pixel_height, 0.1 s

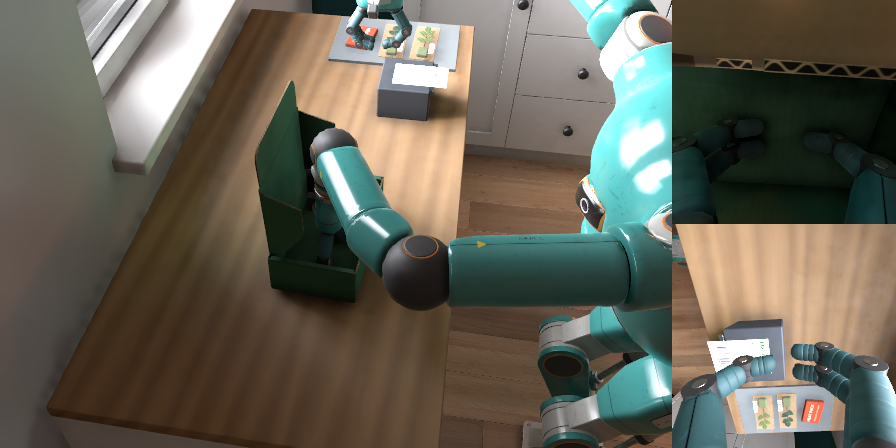R 76 787 1287, 0 100 -1, -98 0 18, 14, tips 0 -16 130, 12 15 130, -12 16 131. L -20 949 877, -4 100 2, -22 1 -97, 40, tips 0 29 130, 12 -28 130, -12 -28 131. Base. Camera 951, -1 71 71, 100 1 0

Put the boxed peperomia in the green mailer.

R377047164500500500499t500500500i500500501m500500500 L333244025499500500509t500503502i500488506m500500500 B500500500
